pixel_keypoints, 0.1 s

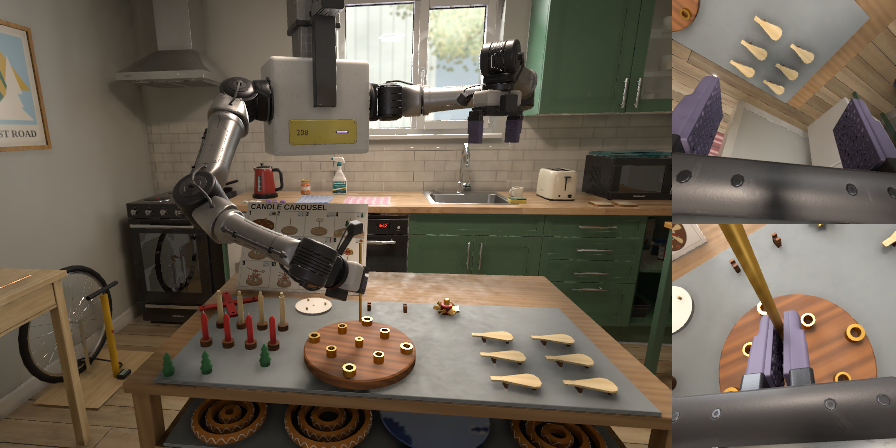R 50 130 842, 53 34 78, 82 5 -58, 5. L 369 -201 905, 1 97 23, 95 -9 31, 94. Base. Camera 1360, -1 -97 -23

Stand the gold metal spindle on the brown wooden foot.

R485587501518598494524602496 L660290500
